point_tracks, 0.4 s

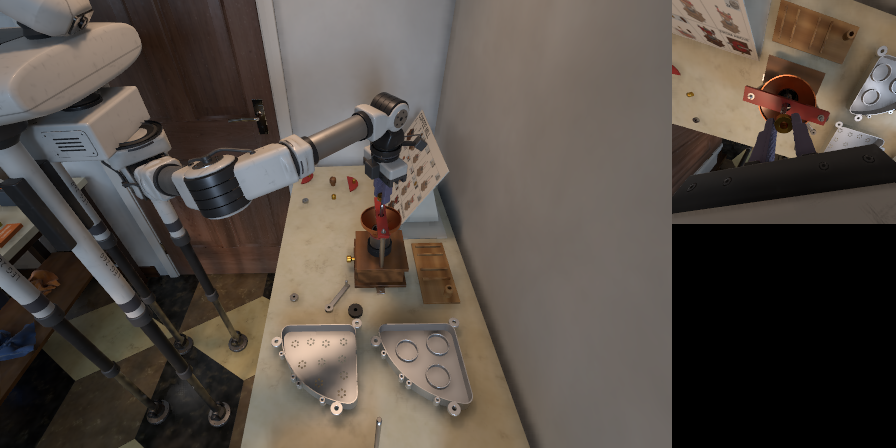R 116 -73 827, 4 69 72, 49 62 -62, 22. Base. Camera 786, -5 -74 -67
0: (384.2, 154.3, 0.740)
1: (376.4, 189.6, 0.840)
2: (385.9, 199.0, 0.814)
base: (0.000, 0.000, 0.000)

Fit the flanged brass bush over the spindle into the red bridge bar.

0: (384.7, 157.9, 0.746)
1: (379.3, 194.1, 0.841)
2: (384.1, 198.9, 0.828)
